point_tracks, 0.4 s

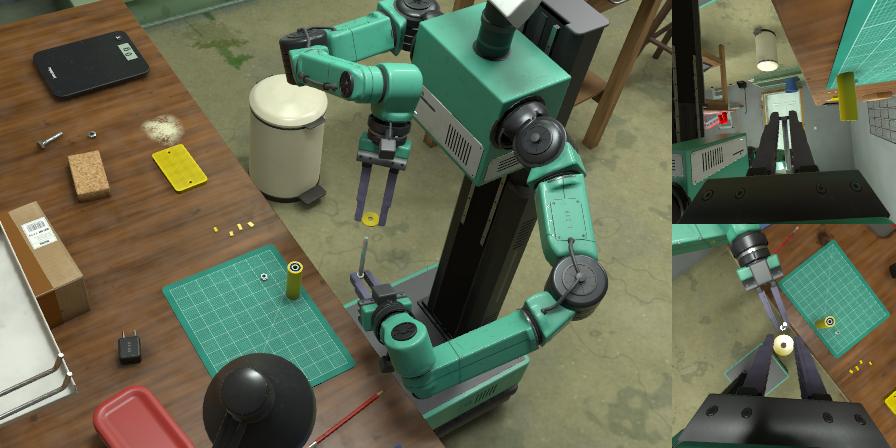R 59 -14 1401, -16 88 44, -97 -21 7, 29. L 45 96 1469, -29 -40 87, -96 16 -25, 14. Camera 1236, 9 -65 -75
0: (383.3, 148.5, 1.348)
1: (384.3, 217.6, 1.399)
2: (356.0, 211.5, 1.403)
10: (384.2, 311.2, 1.365)
11: (351.7, 279.3, 1.465)
12: (369.9, 275.9, 1.474)

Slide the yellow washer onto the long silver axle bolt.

0: (370.2, 161.0, 1.329)
1: (371.1, 227.8, 1.385)
2: (359.2, 226.1, 1.388)
10: (384.3, 311.3, 1.365)
11: (355.5, 278.6, 1.467)
12: (366.3, 276.6, 1.472)
